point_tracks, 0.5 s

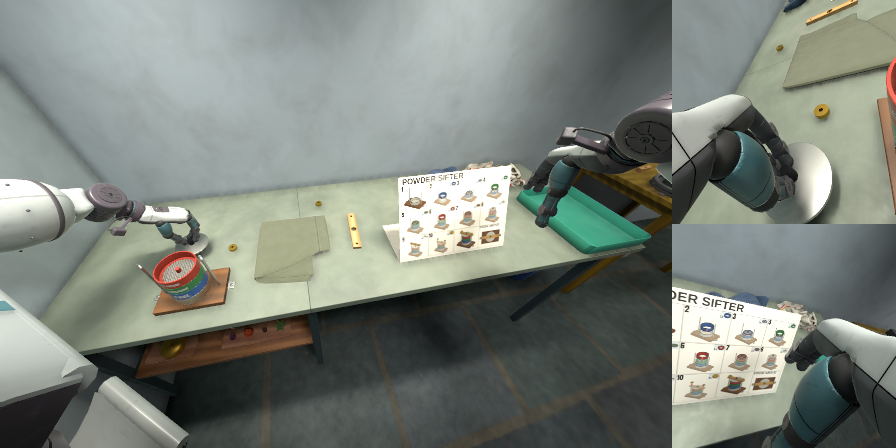R 474 -55 527, 0 71 70, 42 -64 65, 119, tips 21 -14 152, 30 130 154, 6 130 155. L -531 54 805, 0 71 71, -73 48 -48, 6, tips 20 -45 153, 30 -76 155, 6 -65 153. Base. Head 25 45. Camera 670, 0 -71 -70
0: (575.1, 151.8, 0.443)
1: (542.1, 218.0, 0.482)
2: (532.2, 184.0, 0.572)
3: (0.021, -0.014, 0.152)
4: (0.030, 0.130, 0.154)
5: (0.006, 0.130, 0.155)
10: (169.5, 213.6, 0.720)
11: (183.4, 240.0, 0.799)
12: (190.9, 236.3, 0.811)
13: (0.020, -0.045, 0.153)
14: (0.030, -0.076, 0.155)
15: (0.006, -0.065, 0.153)
base: (0.000, 0.000, 0.000)
head: (0.429, 0.778)

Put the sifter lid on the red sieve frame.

0: (575.5, 151.9, 0.442)
1: (542.4, 218.1, 0.481)
2: (532.4, 184.1, 0.571)
10: (148.8, 187.7, 0.633)
11: (167.5, 220.0, 0.713)
12: (174.1, 216.8, 0.723)
13: (0.022, -0.054, 0.149)
14: (0.029, -0.067, 0.152)
15: (0.006, -0.065, 0.152)
